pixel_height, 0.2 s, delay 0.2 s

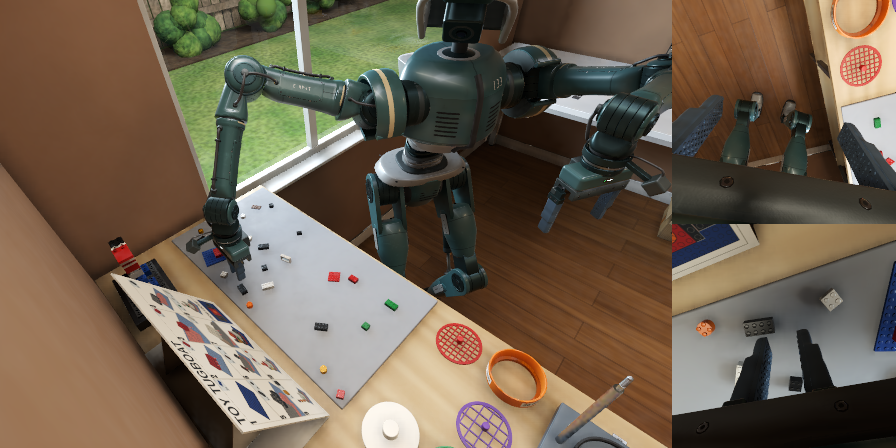R -291 741 621, -4 100 -3, -66 0 75, 26. L 433 486 518, 0 100 0, -96 0 -28, 110. Base. Camera 797, -3 68 73, 100 4 0

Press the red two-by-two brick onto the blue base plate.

R261296057496480503500 L571217310 B500500500
